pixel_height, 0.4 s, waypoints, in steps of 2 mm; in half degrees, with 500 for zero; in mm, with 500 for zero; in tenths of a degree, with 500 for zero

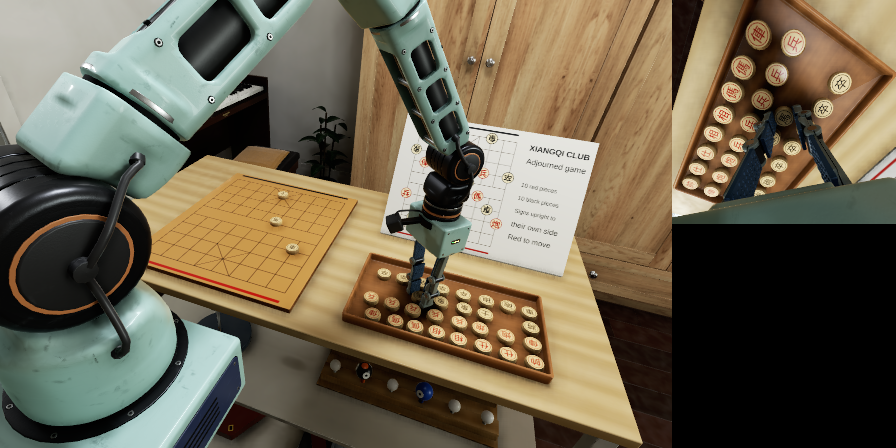R 196 505 536, 0 100 0, -45 0 89, 29. Base. Camera 1306, 3 55 83, 100 -6 0

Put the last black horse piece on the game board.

R415272418500500500472 B500500500
